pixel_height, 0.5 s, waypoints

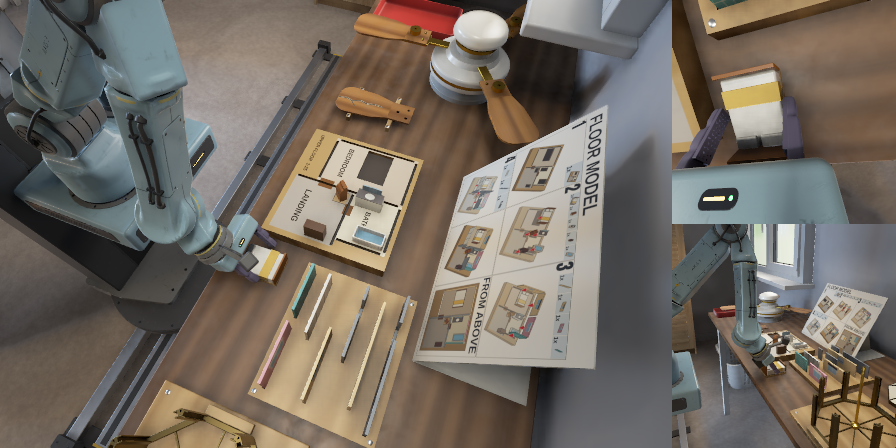R -153 663 273, 52 83 -19, -35 1 -94, 66. Base. Camera 688, 0 87 50, 100 0 0

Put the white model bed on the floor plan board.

R251272032500500500484 B500500500
